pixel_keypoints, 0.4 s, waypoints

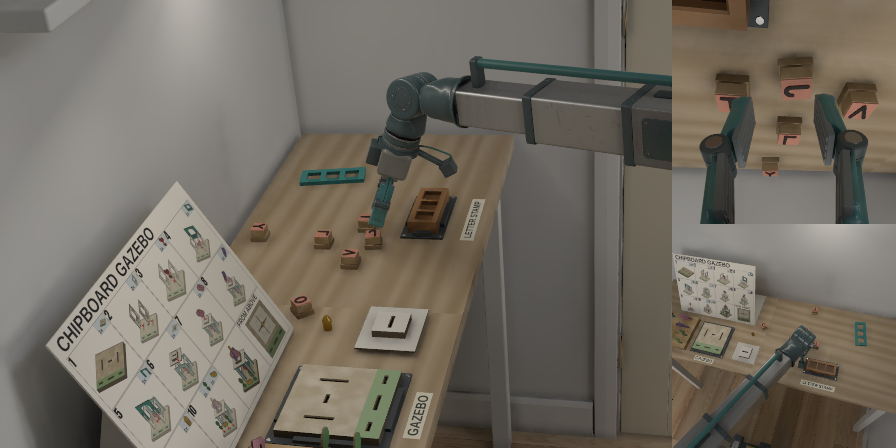R 75 -23 1955, -24 83 51, -11 50 -86, 44. Base. Camera 1805, -11 -87 -49

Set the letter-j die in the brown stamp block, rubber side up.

R560394496543470496541497496 B500500500
